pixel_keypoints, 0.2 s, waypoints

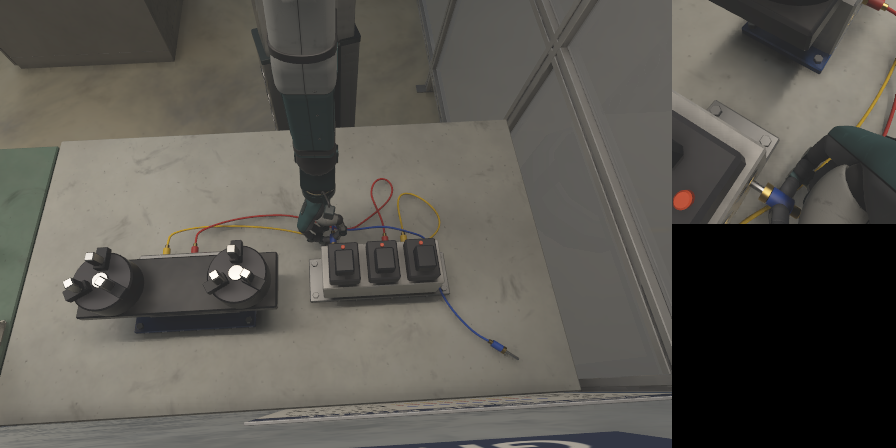R -1 34 859, 60 53 60, -79 30 53, 2, tips 18 34 106, 18 58 108, 7 45 62. Base. Camera 844, -1 -39 -92

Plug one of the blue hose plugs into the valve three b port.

R464482494503526497497529492t503518490i504483489m500500500 B500500500
